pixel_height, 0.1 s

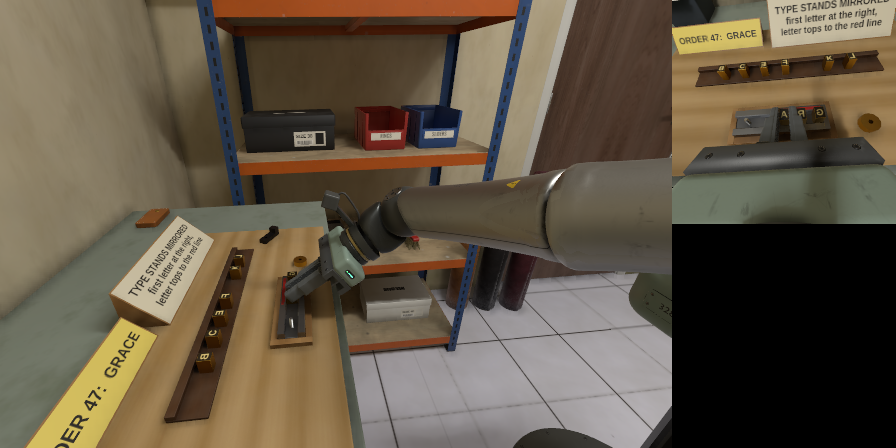R -76 323 408, -81 59 -9, -10 0 99, 13. Camera 376, -1 44 90, 100 2 0

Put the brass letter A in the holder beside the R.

R293286052500500500496
